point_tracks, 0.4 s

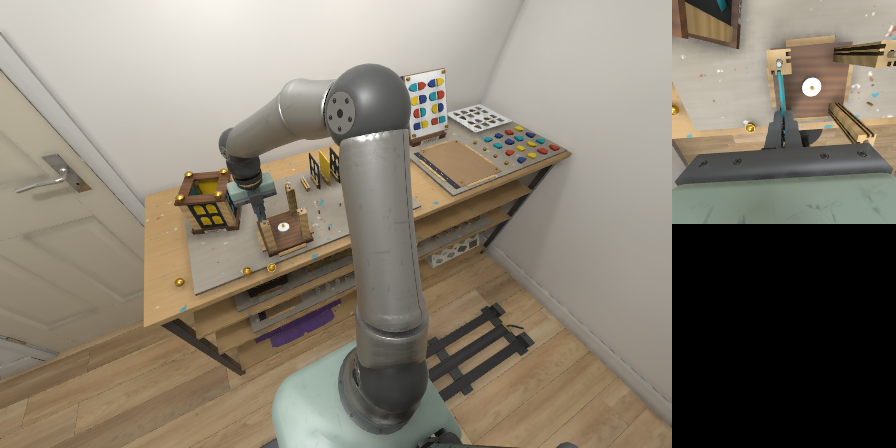R -217 -28 721, 0 65 76, 89 -34 29, 2. Base. Camera 675, 0 -65 -76
0: (249.0, 181.1, 0.630)
1: (256.1, 214.6, 0.718)
2: (263.5, 212.1, 0.725)
base: (0.000, 0.000, 0.000)

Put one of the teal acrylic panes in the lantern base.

0: (249.3, 181.3, 0.631)
1: (253.9, 215.5, 0.717)
2: (266.1, 211.5, 0.727)
